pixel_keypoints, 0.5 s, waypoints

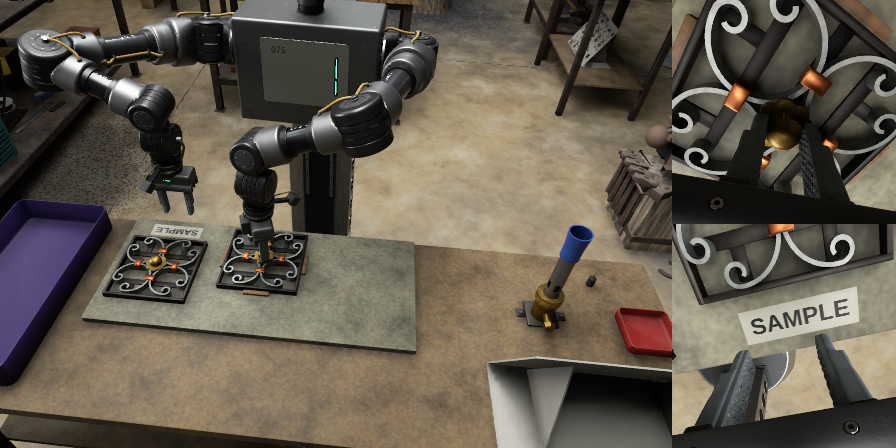R -396 -39 1259, -3 73 68, -99 -9 5, 51. L -175 65 1210, -2 73 68, 26 66 -70, 27. Base. Camera 1798, 2 -73 -68

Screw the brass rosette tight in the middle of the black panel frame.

R333418500 L423483500421543507434533494 B500500500
